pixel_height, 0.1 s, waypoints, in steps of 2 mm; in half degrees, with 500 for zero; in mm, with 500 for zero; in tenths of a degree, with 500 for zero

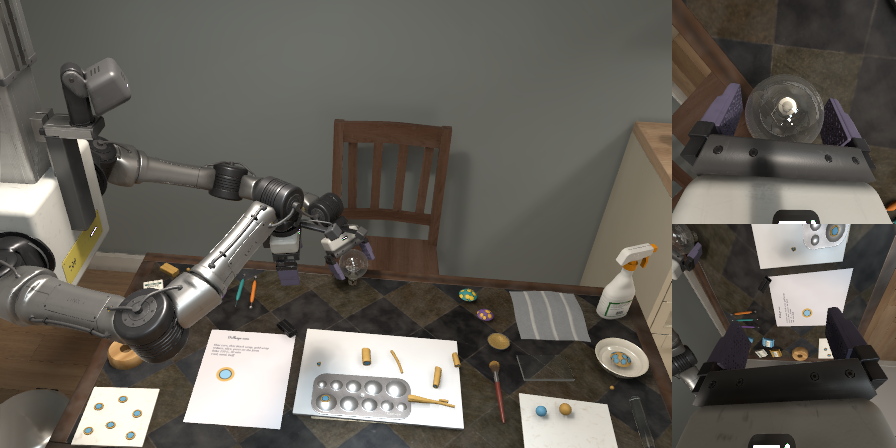R -74 860 1011, 11 99 11, -1 11 -99, 94. L 74 1124 1311, 46 83 -33, -78 19 -59, 94. Base. Camera 1946, 1 60 80, 100 -2 0

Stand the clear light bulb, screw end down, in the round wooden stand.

L353264411501501501495 B500500500
